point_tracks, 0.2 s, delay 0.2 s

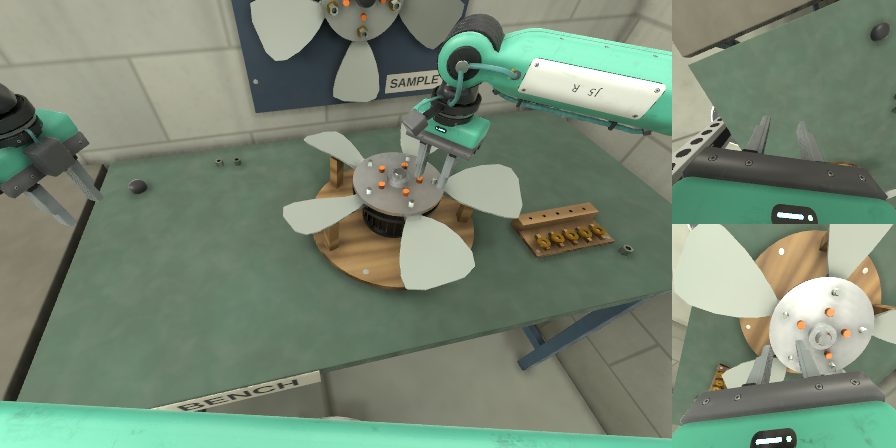R 173 -88 557, 0 64 77, -78 -48 40, 35. L -375 -28 449, 0 64 77, 30 -73 61, 40. Base. Head 3 50. Camera 532, 0 -64 -77
0: (449.5, 113.6, 0.465)
1: (444.4, 180.7, 0.546)
2: (417.1, 168.1, 0.568)
10: (11.3, 132.9, 0.357)
11: (93.6, 190.4, 0.468)
12: (60.6, 218.9, 0.431)
base: (0.000, 0.000, 0.000)
head: (0.048, 0.871)

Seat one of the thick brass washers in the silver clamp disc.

0: (481.0, 116.0, 0.462)
1: (463.6, 186.8, 0.537)
2: (450.0, 166.9, 0.571)
10: (11.3, 133.0, 0.358)
11: (93.5, 190.4, 0.468)
12: (60.6, 218.9, 0.431)
head: (0.045, 0.872)
